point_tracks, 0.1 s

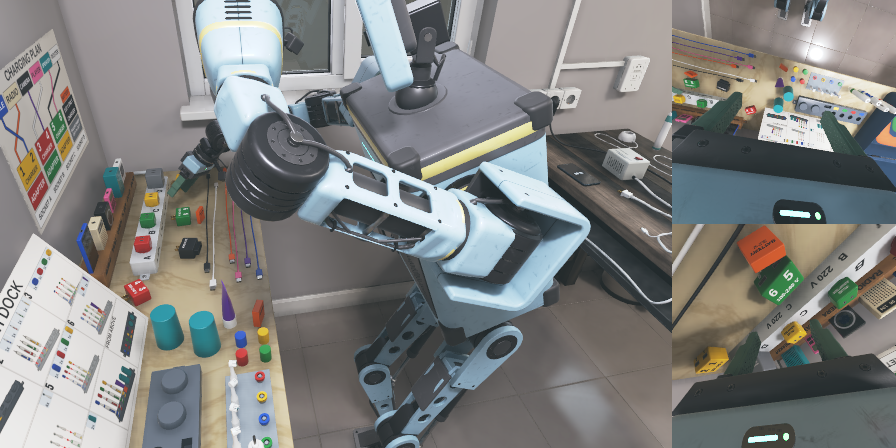R -460 -101 1327, -66 70 29, -16 25 -96, 70. L -147 -161 770, -2 82 58, 23 57 -79, 110. Base. Camera 1580, 2 -82 -58
0: (201.5, 158.5, 1.292)
1: (185.4, 186.1, 1.370)
2: (170.4, 191.4, 1.284)
10: (242.2, 55.7, 0.701)
11: (252.1, 144.6, 0.719)
12: (246.3, 113.9, 0.822)
base: (0.000, 0.000, 0.000)

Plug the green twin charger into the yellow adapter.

0: (204.6, 162.6, 1.280)
1: (184.6, 187.4, 1.355)
2: (179.1, 200.1, 1.277)
10: (242.1, 55.8, 0.701)
11: (252.1, 144.7, 0.719)
12: (246.2, 113.9, 0.822)
